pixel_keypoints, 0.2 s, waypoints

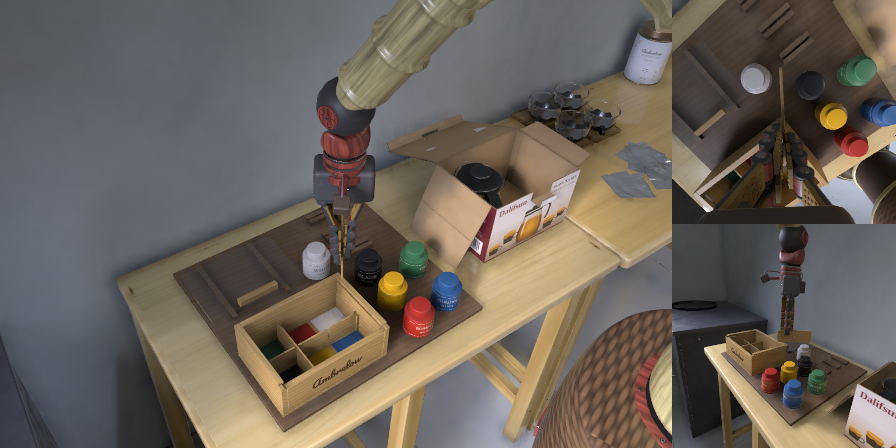R 11 41 1055, -1 73 68, 100 2 0, 2. Camera 1640, 1 -74 -67

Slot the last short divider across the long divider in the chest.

R505488460499572460509569464
